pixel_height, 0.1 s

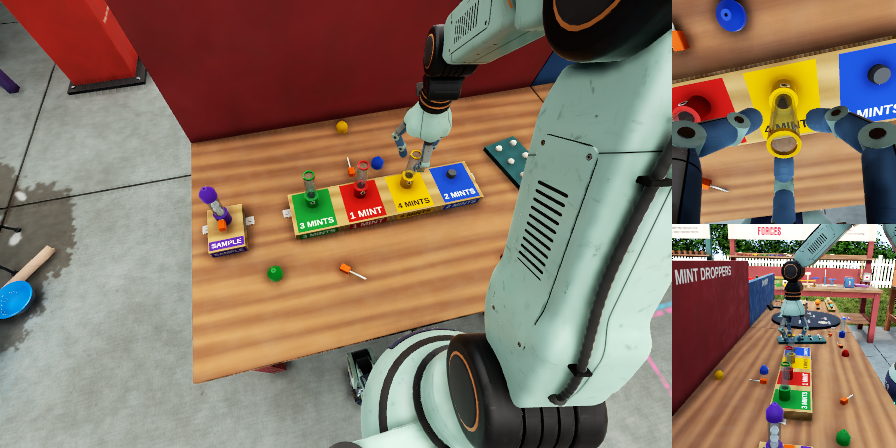R 187 545 468, 1 100 -1, 88 -1 -47, 41, tips 0 -29 147, 25 15 147, -24 14 146. Base. Head -14 62. Camera 685, 0 88 47, 100 0 0

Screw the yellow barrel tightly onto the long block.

R415156141500442500499t500500500i501500500m500500500 B500500500 E501500
